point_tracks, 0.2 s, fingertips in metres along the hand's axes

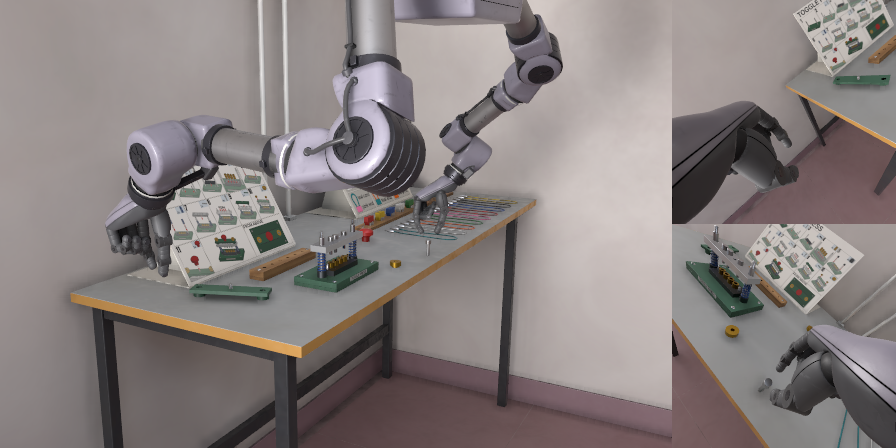R 238 11 1817, -1 99 14, -98 -4 17, 13, tips 15 27 124, 22 66 126, 5 43 74, -11 40 66, -27 38 59. L -283 64 1111, 10 94 32, 71 16 -68, 15, tips 15 -25 124, 22 -67 126, 5 -44 74, -11 -40 66, -27 -38 59. Base. Camera 496, 0 -97 -23
0: (429.7, 180.4, 1.800)
1: (434.7, 227.5, 1.814)
2: (421.6, 227.0, 1.820)
3 thumb: (0.015, 0.027, 0.124)
4 index: (0.022, 0.066, 0.126)
5 middle: (0.005, 0.043, 0.074)
6 ring: (-0.011, 0.040, 0.066)
7 little: (-0.027, 0.038, 0.059)
10: (139.1, 190.7, 1.072)
11: (159.9, 266.3, 1.099)
12: (147.8, 261.9, 1.123)
13 thumb: (0.015, -0.025, 0.124)
14 index: (0.022, -0.067, 0.126)
15 middle: (0.005, -0.044, 0.074)
16 ring: (-0.011, -0.040, 0.066)
17 little: (-0.027, -0.038, 0.059)
base: (0.000, 0.000, 0.000)

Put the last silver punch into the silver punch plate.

0: (429.4, 181.9, 1.800)
1: (434.5, 229.0, 1.814)
2: (421.5, 228.5, 1.820)
5 middle: (0.005, 0.044, 0.074)
10: (139.0, 190.7, 1.072)
11: (159.8, 266.4, 1.099)
12: (147.7, 262.0, 1.123)
13 thumb: (0.015, -0.026, 0.124)
14 index: (0.023, -0.067, 0.126)
